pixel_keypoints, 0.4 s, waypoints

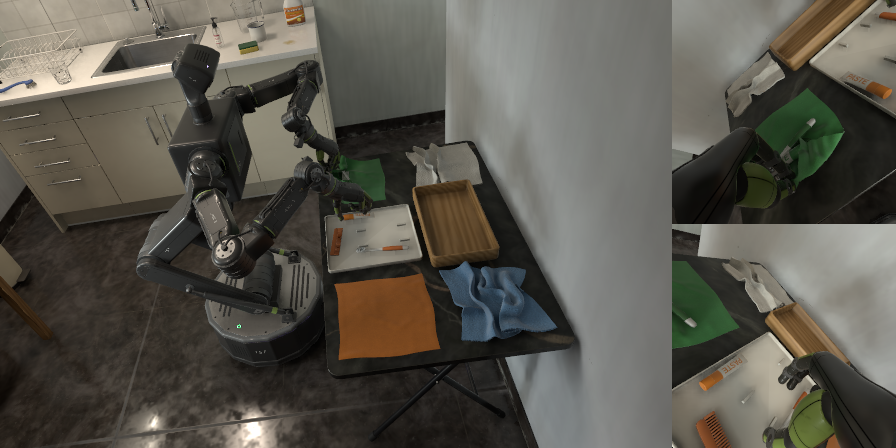R 50 -33 1414, 15 74 66, 93 -33 16, 56, tips 15 11 125, 24 82 125, 6 82 125, -10 40 66, -21 39 59. L -26 -190 1662, 4 74 67, -100 3 2, 0, tips 14 -40 125, 21 -50 126, 4 -50 125, -12 -47 122, -27 -49 109. Base. Camera 1029, -15 -73 -66

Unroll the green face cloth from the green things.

R510434500505487500526477499t500500500i500500500m500501500r500500500l500500500 L477386511483428510487426509t502487495i499508498m500502499r500500500l500500500 B500500500
